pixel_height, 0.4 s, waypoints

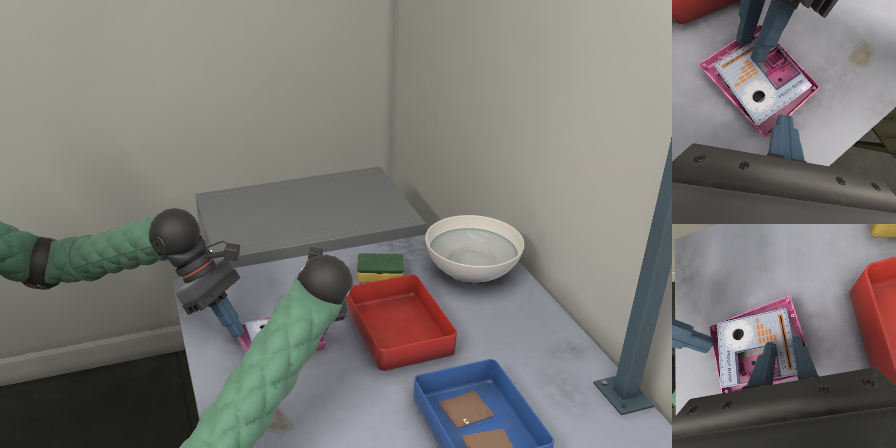R -72 866 1090, -22 84 50, 95 5 32, 25. L -193 865 1084, 49 83 -28, -49 0 -87, 0. Camera 899, -1 51 86, 100 1 0

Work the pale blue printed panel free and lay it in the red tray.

R307307080499513499475 L235329032501500501501
